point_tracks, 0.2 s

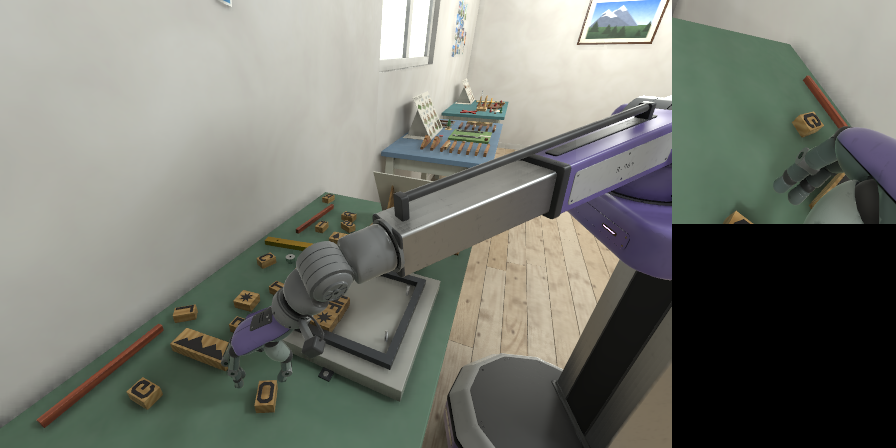R -125 252 525, 1 88 48, -100 2 -3, 53, tips 15 13 122, 23 81 123, 6 82 123, -9 32 78, -18 32 70. Base. Camera 536, -1 -88 -48
0: (249.6, 322.3, 0.468)
1: (281.6, 374.2, 0.526)
2: (237.0, 375.8, 0.524)
3: (0.015, 0.013, 0.122)
4: (0.023, 0.081, 0.123)
5: (0.006, 0.082, 0.123)
6: (-0.009, 0.032, 0.078)
7: (-0.018, 0.032, 0.070)
base: (0.000, 0.000, 0.000)

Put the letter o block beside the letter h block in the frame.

0: (251.7, 332.4, 0.477)
1: (279.9, 382.4, 0.536)
2: (242.0, 383.8, 0.534)
3: (0.015, 0.018, 0.122)
4: (0.023, 0.076, 0.123)
5: (0.006, 0.076, 0.122)
6: (-0.008, 0.031, 0.077)
